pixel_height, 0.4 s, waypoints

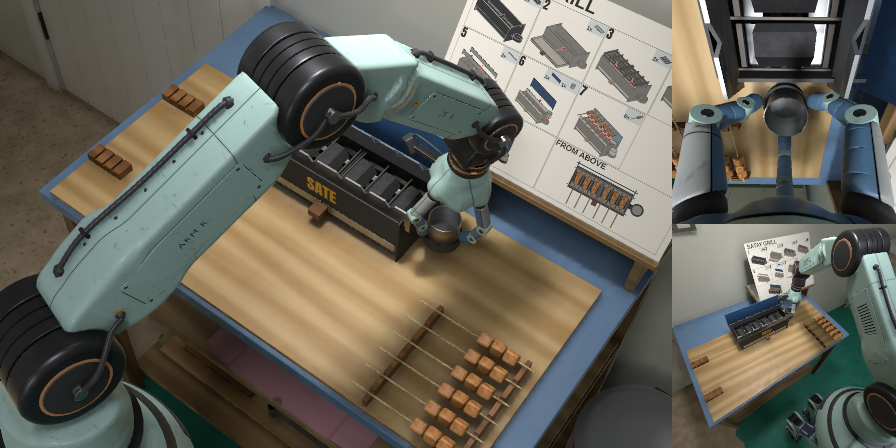R 168 1149 870, -11 99 7, 92 8 39, 57, tips 0 -36 147, 33 19 146, -30 19 147. Base. Camera 1242, 0 80 60, 100 0 0

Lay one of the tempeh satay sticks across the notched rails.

R444217101500500500502t500499500i500499500m499501500
